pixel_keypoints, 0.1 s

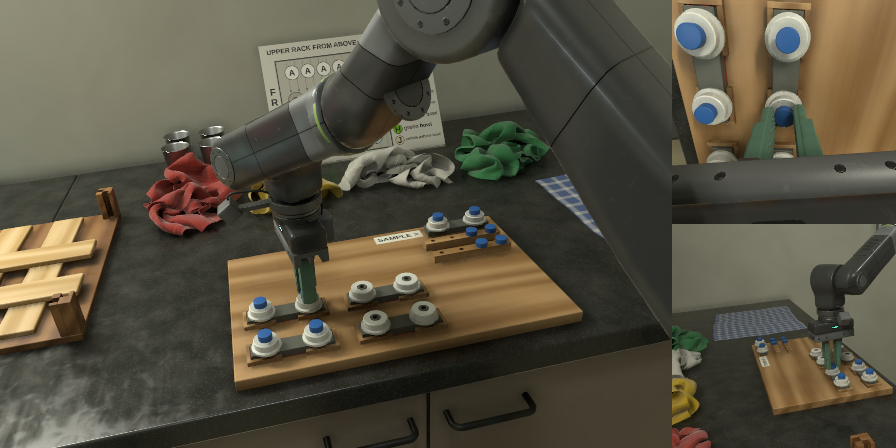R -42 93 796, 8 87 48, -33 -43 84, 17. Base. Camera 1375, -8 -88 -48

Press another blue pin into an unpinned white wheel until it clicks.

R460485501474610493465581508 B500500500
